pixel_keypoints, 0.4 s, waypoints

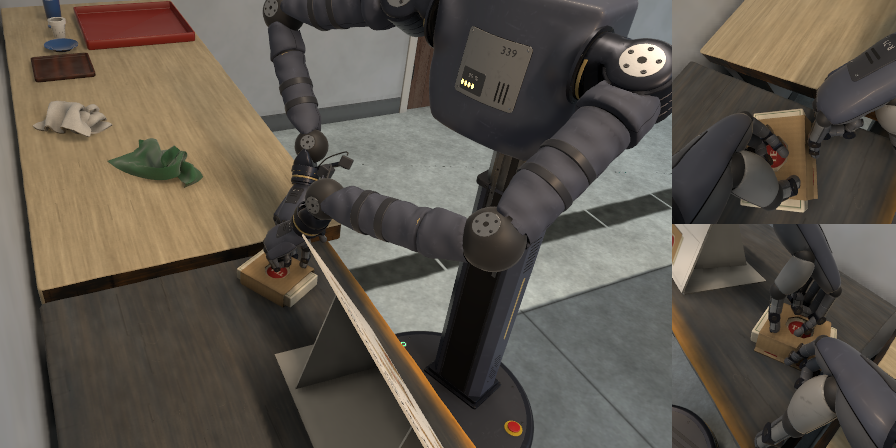R -61 54 1340, 21 89 41, -58 45 -68, 62, tips 15 -8 124, 16 95 126, 6 44 74, -10 40 66, -22 39 60. L -87 79 1259, 16 68 72, 98 -1 -21, 14, tips 15 -27 124, 16 -67 124, 6 -44 72, -10 -41 64, -21 -39 58. Camera 1639, 7 -80 -59

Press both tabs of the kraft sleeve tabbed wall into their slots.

R458459500483520501458549498t500500500i499503500m500500500r500500500l500500500 L442501506467560503449561505t500503501i499497501m500500502r500500502l500500502
